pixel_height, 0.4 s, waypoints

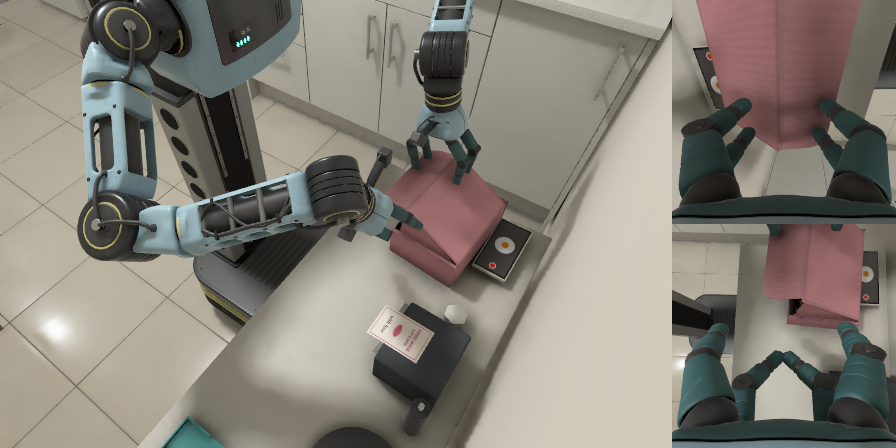R 57 595 461, 30 84 45, 84 0 -54, 112, tips 19 -66 131, 19 64 132, -19 5 131, -19 -8 133. L 188 615 602, 14 99 -11, -76 17 62, 71, tips 18 45 131, 19 -42 131, -19 -42 131, -19 42 131. Base. Camera 755, -2 80 60, 100 2 0

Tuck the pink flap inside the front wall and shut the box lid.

R376217160500501500500i500500500m500497499r500504498 L442164148521500525502t500500500i500497500m500497500r500503500 B500500500
